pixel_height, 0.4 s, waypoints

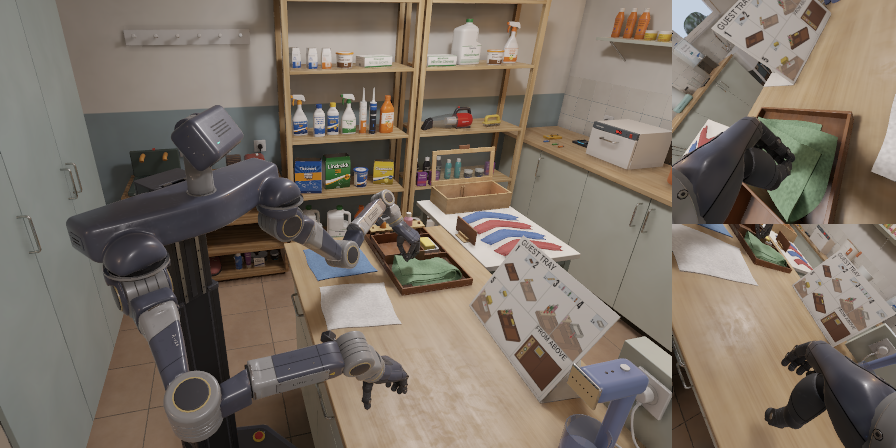R 108 813 742, 0 100 0, 70 0 71, 68, tips 15 5 124, 21 88 125, 4 88 125, -13 88 122, -27 87 110. L 275 848 1424, 2 100 -1, -88 2 47, 0, tips 13 -41 122, 22 -49 125, 3 -51 126, -13 -51 122, -28 -53 110. Base. Camera 927, 0 45 90, 100 -1 0

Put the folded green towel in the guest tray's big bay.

R378393114500500500501t500500500i500500500m500500500r500500500l499503499 L407267039501506502500t501499499i500499500m501501499r500501500l500500500
